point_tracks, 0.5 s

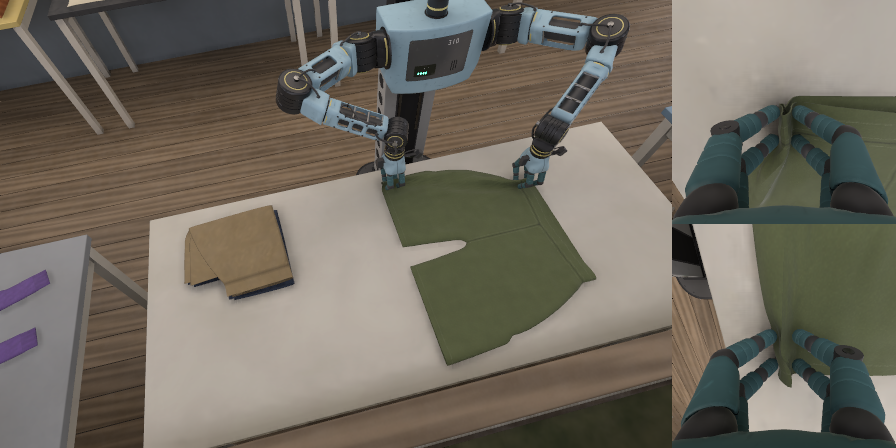R 182 -139 1283, 6 53 85, 22 82 -53, 15, tips 19 -15 131, 19 16 131, -19 17 130, -19 -14 131. L 604 -141 1256, 6 53 85, 22 82 -53, 12, tips 19 16 131, 19 -12 131, -19 -13 131, -19 16 131. Base. Camera 1041, -6 -53 -85
0: (392.9, 156.1, 1.181)
1: (388.9, 176.7, 1.292)
2: (392.1, 184.8, 1.274)
3: (0.019, -0.015, 0.131)
4: (0.019, 0.016, 0.131)
5: (-0.019, 0.017, 0.130)
6: (-0.019, -0.014, 0.131)
10: (537.0, 154.0, 1.154)
11: (525.2, 183.1, 1.247)
12: (520.5, 175.5, 1.264)
13: (0.019, 0.016, 0.131)
14: (0.019, -0.012, 0.131)
15: (-0.019, -0.013, 0.131)
16: (-0.019, 0.016, 0.131)
base: (0.000, 0.000, 0.000)

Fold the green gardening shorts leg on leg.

0: (392.9, 157.1, 1.181)
1: (389.6, 179.2, 1.288)
2: (391.4, 183.8, 1.278)
3: (0.019, -0.004, 0.131)
4: (0.019, 0.009, 0.131)
5: (-0.019, 0.009, 0.131)
6: (-0.019, -0.006, 0.131)
10: (537.1, 155.2, 1.155)
11: (524.3, 182.6, 1.252)
12: (521.3, 177.8, 1.262)
13: (0.019, 0.011, 0.131)
14: (0.019, -0.004, 0.131)
15: (-0.019, -0.004, 0.131)
16: (-0.019, 0.007, 0.131)
